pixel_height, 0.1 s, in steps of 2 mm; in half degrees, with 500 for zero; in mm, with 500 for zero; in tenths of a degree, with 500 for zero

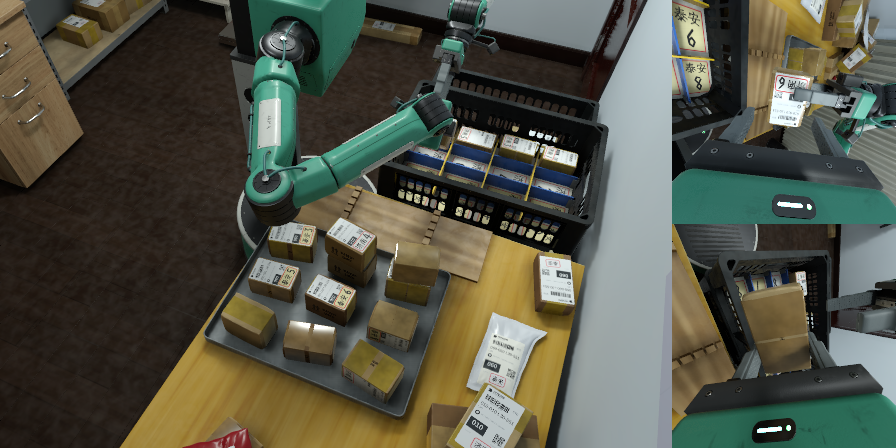R 250 909 996, 25 76 59, 29 -65 70, 63. L 260 867 1089, -30 64 -71, -26 -77 -59, 85. Base. Camera 1916, 0 79 61, 100 0 0

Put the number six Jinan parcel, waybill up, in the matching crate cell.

R437130503500500500497 L438096522 B500500500
